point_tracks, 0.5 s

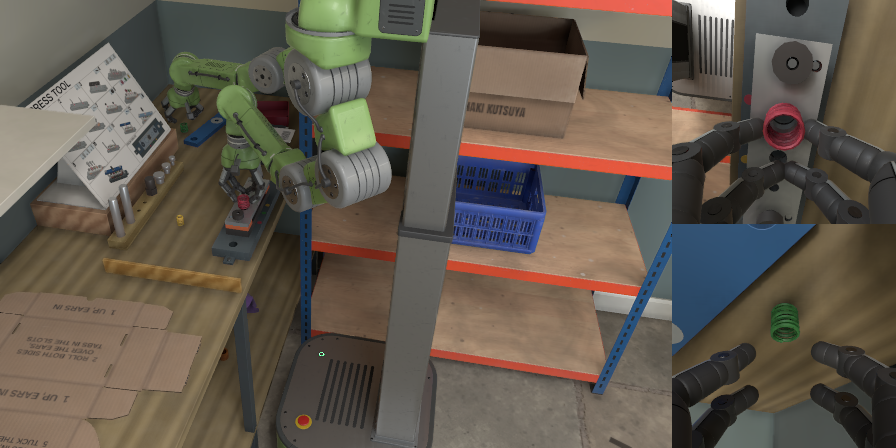R -490 -352 1934, -27 33 90, -90 24 -36, 40, tips 18 -28 147, 18 28 146, -18 29 147, -18 -29 147. L -230 -76 1530, -3 78 63, -100 -7 4, 25, tips 18 20 146, 18 -21 146, -18 -5 146, -18 7 146. Base. Camera 985, 3 -79 -62
0: (182.6, 92.6, 1.825)
1: (190.4, 110.8, 1.944)
2: (171.5, 114.1, 1.923)
3: (0.018, -0.028, 0.147)
4: (0.018, 0.028, 0.146)
5: (-0.018, 0.029, 0.147)
6: (-0.018, -0.029, 0.147)
10: (240.2, 152.2, 1.455)
11: (234.8, 192.2, 1.531)
12: (252.3, 193.4, 1.529)
13: (0.018, 0.020, 0.146)
14: (0.018, -0.021, 0.146)
15: (-0.018, -0.005, 0.146)
16: (-0.018, 0.007, 0.146)
base: (0.000, 0.000, 0.000)

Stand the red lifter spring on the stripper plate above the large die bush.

0: (182.6, 92.5, 1.825)
1: (190.4, 110.7, 1.944)
2: (171.5, 114.0, 1.923)
3: (0.018, -0.029, 0.147)
4: (0.018, 0.028, 0.147)
5: (-0.018, 0.028, 0.147)
6: (-0.018, -0.028, 0.147)
10: (240.9, 154.1, 1.457)
11: (238.0, 194.0, 1.533)
12: (249.7, 194.9, 1.532)
13: (0.018, 0.018, 0.145)
14: (0.018, -0.016, 0.144)
15: (-0.018, 0.007, 0.140)
16: (-0.018, -0.005, 0.140)
